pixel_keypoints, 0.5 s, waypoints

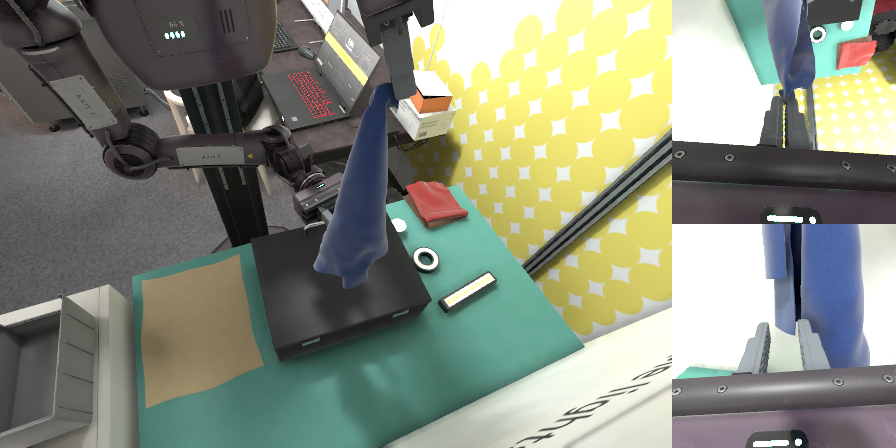R 32 13 592, 58 66 -47, -81 45 -37, 27. L 65 -139 320, 33 52 79, -9 -81 57, 2. Base. Camera 848, 6 -58 -82

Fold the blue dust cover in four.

R484457488533511489512529488 L537102500563278496567294504 B500500500
